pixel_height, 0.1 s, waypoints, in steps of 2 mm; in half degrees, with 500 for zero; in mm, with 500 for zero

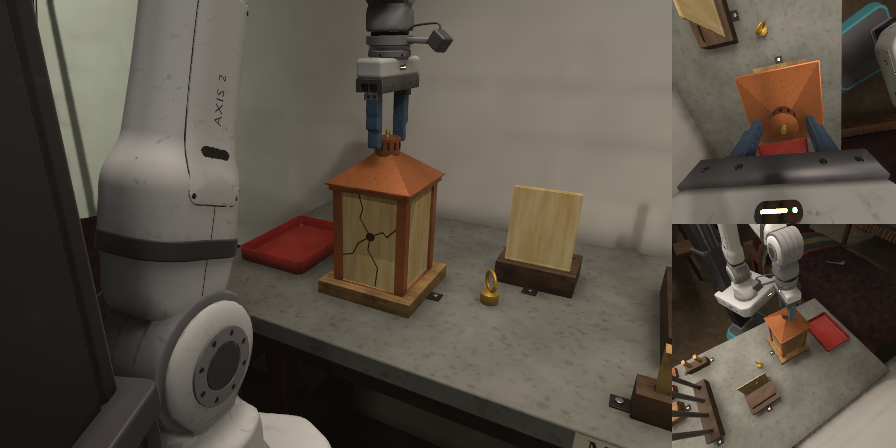R 80 153 777, 0 100 0, -61 0 -79, 63. Camera 1137, 0 36 93, 100 1 0

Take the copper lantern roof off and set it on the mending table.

R387140489500500500500
